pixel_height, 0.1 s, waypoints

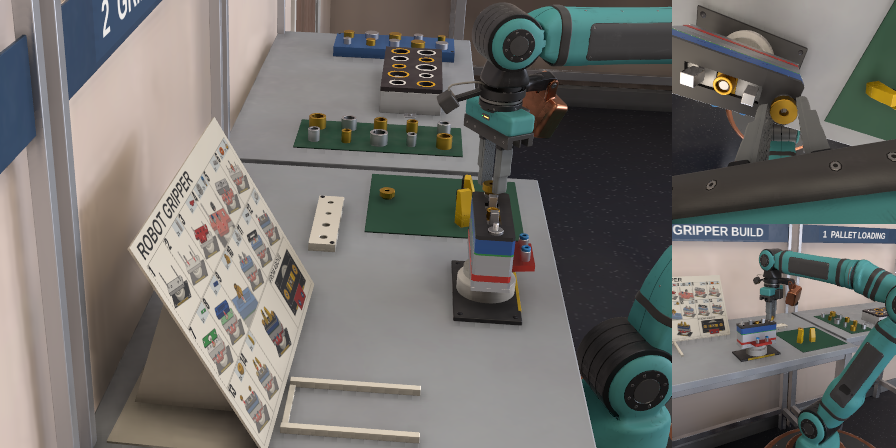R 256 641 1495, 0 100 0, -47 0 88, 27. Camera 798, 1 43 90, 100 -3 0

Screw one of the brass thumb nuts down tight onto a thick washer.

R491179158500500500510
